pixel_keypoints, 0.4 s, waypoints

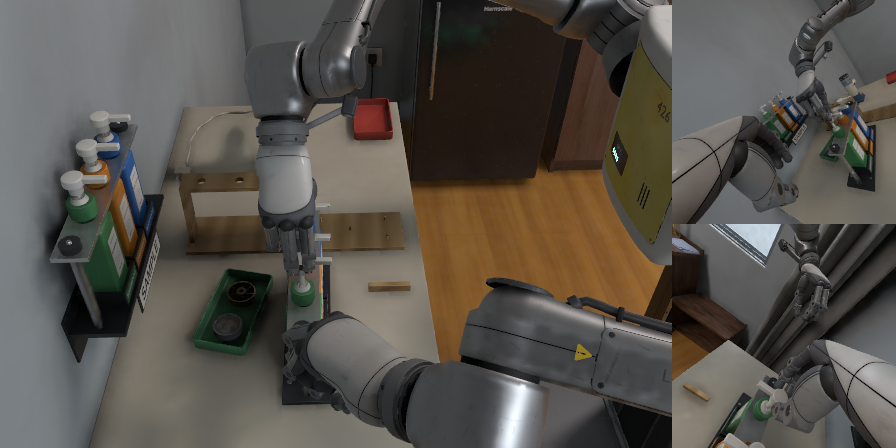R -46 41 887, 2 77 64, 2 64 -77, 16, tips 16 34 134, 26 66 135, 7 66 135, -11 47 60. L -10 159 690, -29 49 82, 66 73 -20, 30, tips 15 -28 134, 26 -73 135, 7 -74 135, -11 -43 71. Base. Camera 1638, -2 -75 -66

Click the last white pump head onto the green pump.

R458438501463541494463557507t501524491i498487495m500490496r500500500 L527670500506763499471701501t500501500m500500500r500500500 B500500500
